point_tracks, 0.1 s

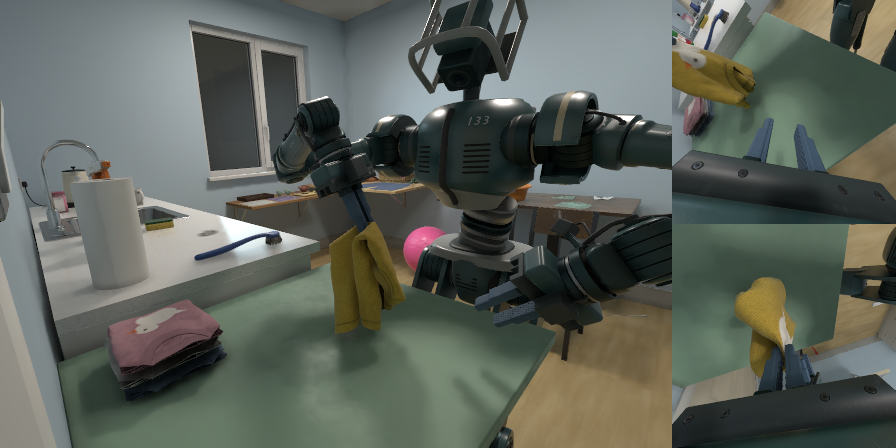R 53 0 588, 41 91 3, 70 -33 63, 6. L 241 133 501, -52 50 69, 76 64 11, 30. Base. Camera 1182, -5 -97 -23
0: (337.4, 162.0, 0.585)
1: (359.6, 225.5, 0.580)
2: (368.9, 220.7, 0.596)
10: (571.6, 280.4, 0.418)
11: (503.4, 319.8, 0.504)
12: (480.1, 299.8, 0.498)
base: (0.000, 0.000, 0.000)

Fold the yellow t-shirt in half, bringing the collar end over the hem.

0: (337.3, 162.0, 0.585)
1: (359.2, 225.7, 0.579)
2: (369.0, 220.7, 0.596)
10: (571.5, 280.5, 0.417)
11: (503.3, 319.9, 0.503)
12: (480.0, 299.9, 0.498)
base: (-0.034, 0.012, -0.001)
